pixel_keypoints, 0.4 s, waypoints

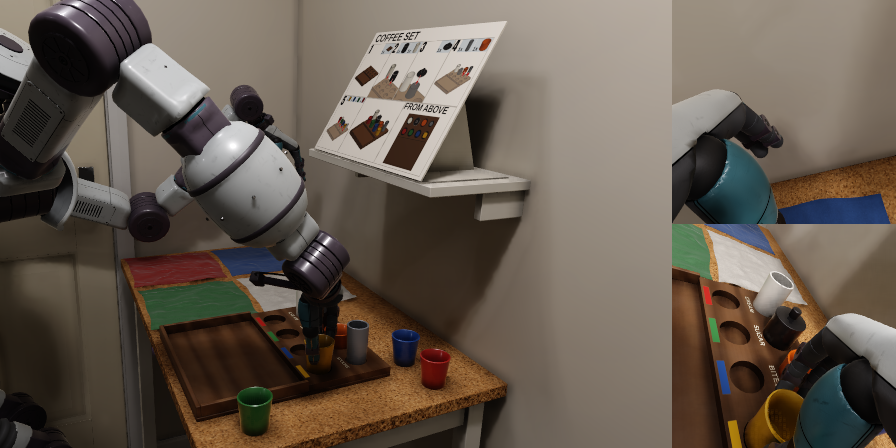R -34 227 1074, -2 93 36, 19 -35 92, 48, tips 21 22 153, 30 90 154, 6 90 154. L -158 -134 1680, -4 97 26, -71 16 -69, 119, tips 21 13 152, 30 -130 154, 6 -130 154. Base. Camera 570, 4 -97 -26

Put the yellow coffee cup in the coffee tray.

R481599503477695509484672496t500514498i500490498m500495499 L447371500
